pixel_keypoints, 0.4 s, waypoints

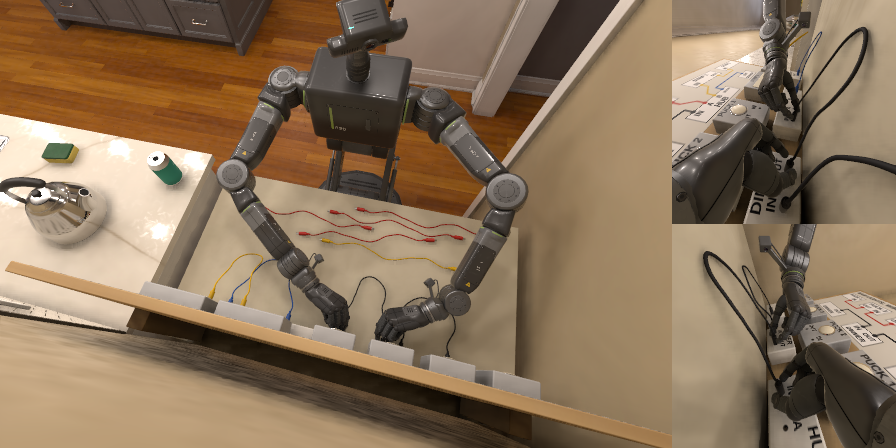R 4 294 929, 14 95 27, 86 2 -51, 8, tips 15 30 124, 15 64 125, 7 42 72, -10 40 63, -21 39 57. L 135 321 909, -42 84 35, 90 34 27, 9, tips 16 -30 124, 15 -64 126, 7 -43 72, -10 -40 66, -21 -40 58. Base. Camera 1013, -4 -41 -91

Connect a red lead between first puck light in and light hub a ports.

R461538477462596480472600472t500501500i501499500m500501502r500500502l500500502 L542566459540622466530623466t500500500i500500500m500500501r500500500l501501502 B500500500
